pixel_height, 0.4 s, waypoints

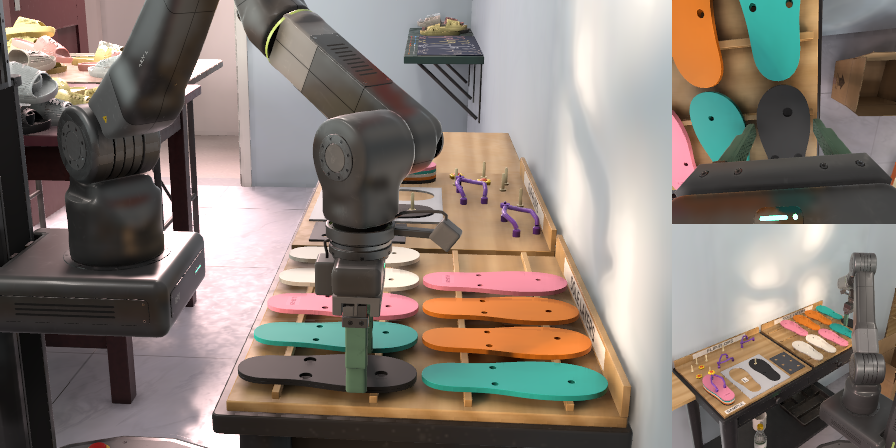R 23 421 874, 0 100 0, -10 0 -100, 82. Base. Camera 459, 0 30 96, 100 1 0

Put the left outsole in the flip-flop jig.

R359362035500500500489 B500500500
